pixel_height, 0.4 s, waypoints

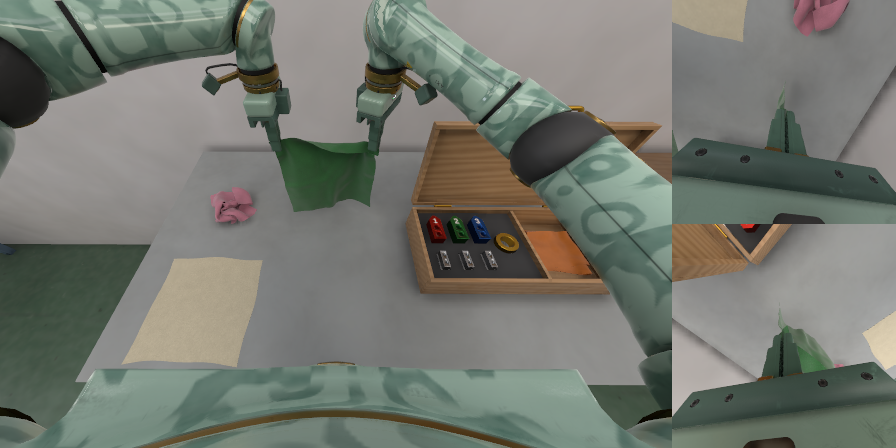R 86 304 439, 1 100 1, -50 1 -87, 2. L -134 306 440, 0 100 0, 2 0 100, 2. Base. Head 0 54. Camera 593, 0 81 58, 100 0 0

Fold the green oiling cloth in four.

R374148279500500500498 L275148280500500500498 E499500
